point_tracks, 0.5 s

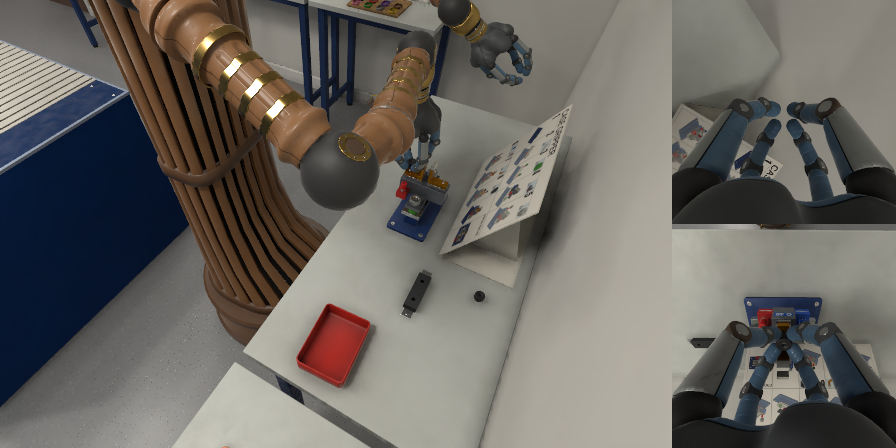R 197 -162 1003, 11 67 73, 96 -26 10, 19, tips 0 -20 178, 20 0 178, 1 19 178, -19 0 178. L 531 -438 1135, 79 44 42, 32 -89 34, 19, tips 0 19 179, 20 0 179, 0 -19 179, -19 0 179. Base. Camera 845, 0 -63 -78
0: (412.9, 119.9, 0.916)
1: (404.2, 162.2, 1.002)
2: (418.3, 158.5, 1.005)
3: (0.000, -0.020, 0.178)
4: (0.020, 0.000, 0.178)
5: (0.001, 0.019, 0.178)
6: (-0.019, 0.000, 0.178)
10: (491.5, 46.7, 1.085)
11: (518.3, 67.7, 1.142)
12: (516.2, 77.9, 1.128)
13: (0.000, 0.019, 0.179)
14: (0.020, 0.000, 0.179)
15: (0.000, -0.019, 0.179)
16: (-0.019, 0.000, 0.179)
base: (0.000, 0.000, 0.000)

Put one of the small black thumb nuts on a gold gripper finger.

0: (417.0, 121.0, 0.913)
1: (407.1, 161.6, 1.002)
2: (415.8, 159.7, 1.005)
3: (0.000, -0.010, 0.174)
4: (0.006, -0.001, 0.170)
5: (0.000, 0.006, 0.171)
6: (-0.006, 0.001, 0.171)
10: (491.6, 46.8, 1.085)
11: (518.4, 67.8, 1.142)
12: (516.2, 78.0, 1.128)
13: (0.000, 0.020, 0.179)
14: (0.020, 0.001, 0.179)
15: (0.000, -0.020, 0.179)
